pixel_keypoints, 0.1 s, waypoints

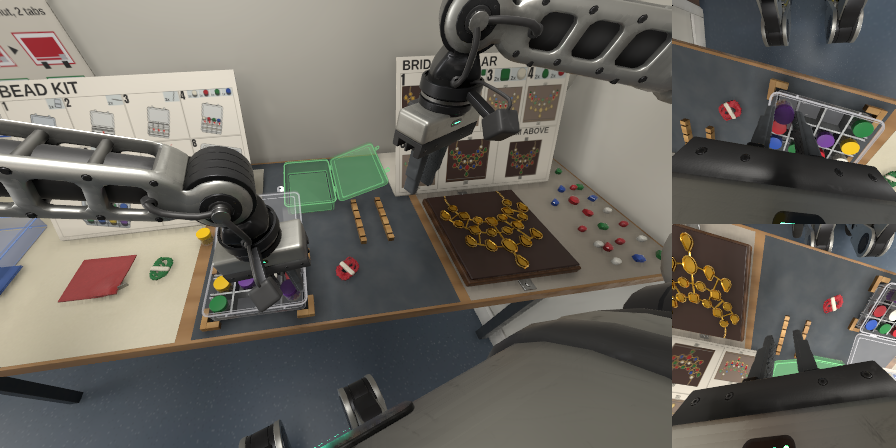R 135 -70 402, 0 66 75, -82 43 -38, 26. L -79 96 400, 15 63 76, -98 21 2, 26. Base. Head -23 49. Camera 429, 0 -66 -75

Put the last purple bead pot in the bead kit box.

R606321501 L424535539439600530463592530 B500500500 E500499
